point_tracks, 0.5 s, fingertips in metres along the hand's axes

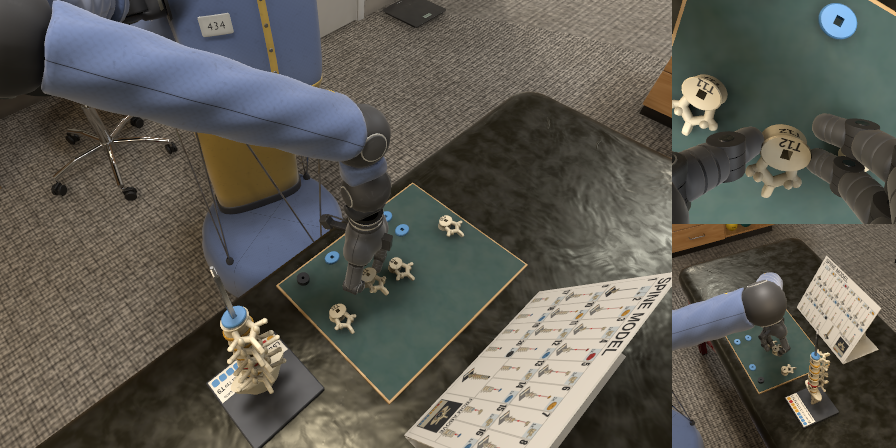R 58 99 930, 4 59 81, 43 -74 52, 34, tips 0 -27 177, 15 31 178, -15 28 180. Base. Camera 1551, -3 -61 -79
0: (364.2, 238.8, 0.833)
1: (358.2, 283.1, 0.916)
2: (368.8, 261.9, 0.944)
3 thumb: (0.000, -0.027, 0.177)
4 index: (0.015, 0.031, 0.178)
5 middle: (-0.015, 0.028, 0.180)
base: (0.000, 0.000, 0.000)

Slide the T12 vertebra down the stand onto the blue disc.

0: (353.8, 228.0, 0.775)
1: (350.3, 272.9, 0.862)
2: (359.0, 256.9, 0.882)
3 thumb: (0.000, -0.021, 0.175)
5 middle: (-0.015, 0.019, 0.178)
base: (0.000, 0.000, -0.001)
